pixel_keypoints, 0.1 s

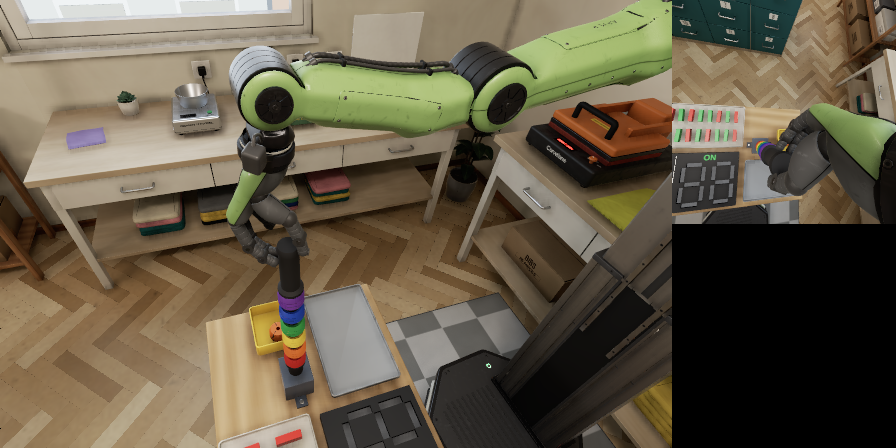R -69 37 521, 48 73 49, -84 24 49, 34, tips 17 21 125, 24 70 126, 6 71 125, -10 43 56. Base. Camera 815, 5 -72 -69

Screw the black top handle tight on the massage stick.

R412421546459540495444538502t502516496i499493498m500492497r500499500 B500500500
